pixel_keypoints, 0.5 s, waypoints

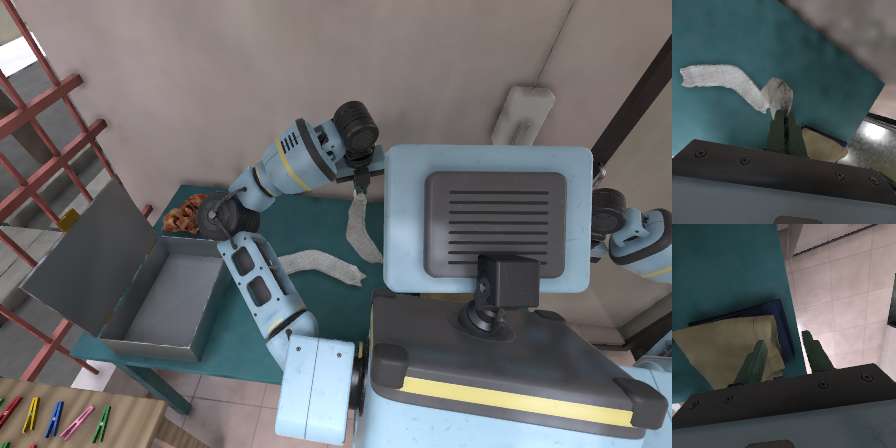R 526 114 811, -2 67 74, 99 11 -7, 49. L 61 -84 800, 12 46 88, 98 -19 -3, 3. Base. Camera 1569, 2 -68 -74

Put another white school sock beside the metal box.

R739521500 L464479638480510619474512620 B500500500
